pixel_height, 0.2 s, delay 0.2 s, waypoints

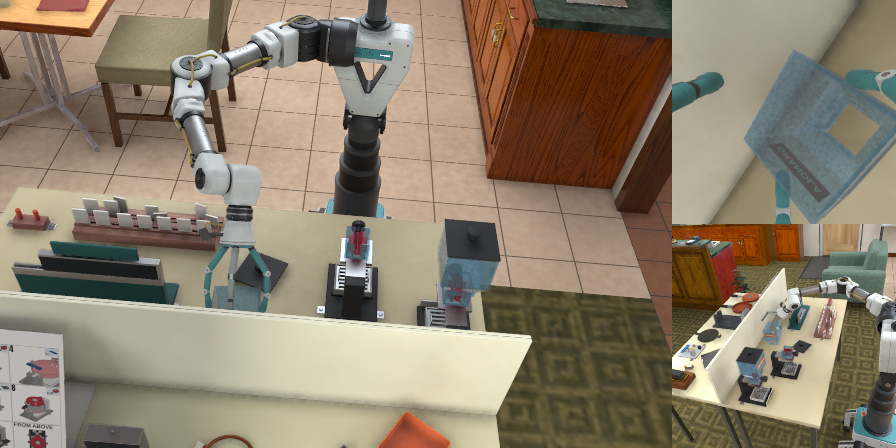R -157 1197 883, -2 72 -69, 1 69 72, 122, tips 0 -66 200, 59 32 200, -60 33 200. Camera 1357, 4 71 70, 100 -6 0

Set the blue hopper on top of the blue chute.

R233309160500498500475t500504500i495499499m506499499
